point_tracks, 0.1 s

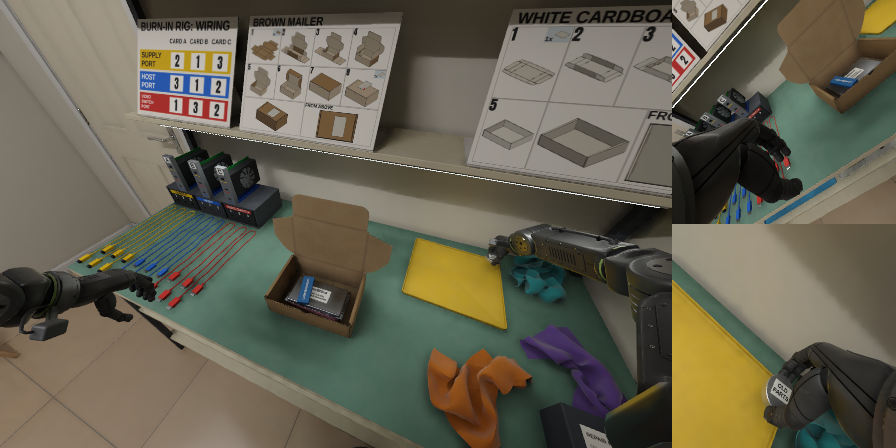R 527 111 751, 0 76 65, 37 -60 71, 37, tips 12 14 104, 18 63 105, 4 64 105, -11 58 102, -23 60 92. L -388 161 439, 0 76 65, -29 62 -73, 31, tips 12 -18 104, 18 -61 105, 4 -61 106, -11 -61 102, -23 -62 91. Base. Head -8 40. Camera 629, 0 -76 -65
0: (510.5, 229.7, 0.673)
1: (493.2, 262.4, 0.731)
2: (491.1, 250.3, 0.771)
3: (0.012, 0.014, 0.104)
4: (0.018, 0.063, 0.105)
5: (0.004, 0.064, 0.105)
6: (-0.011, 0.058, 0.102)
7: (-0.023, 0.060, 0.092)
10: (94.6, 266.3, 0.361)
11: (124.6, 317.1, 0.421)
12: (148.7, 294.1, 0.458)
13: (0.012, -0.018, 0.104)
14: (0.018, -0.061, 0.105)
15: (0.004, -0.061, 0.106)
16: (-0.011, -0.061, 0.102)
17: (-0.023, -0.062, 0.091)
base: (0.000, 0.000, 0.000)
head: (-0.145, 0.703)

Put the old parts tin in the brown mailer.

0: (510.7, 228.4, 0.667)
1: (493.2, 259.9, 0.730)
2: (491.5, 251.0, 0.760)
3: (0.013, 0.028, 0.101)
4: (0.017, 0.056, 0.104)
5: (0.003, 0.059, 0.104)
10: (94.6, 266.4, 0.361)
11: (124.7, 317.2, 0.421)
12: (148.8, 294.1, 0.458)
13: (0.012, -0.017, 0.105)
14: (0.018, -0.060, 0.106)
15: (0.004, -0.061, 0.105)
16: (-0.011, -0.060, 0.102)
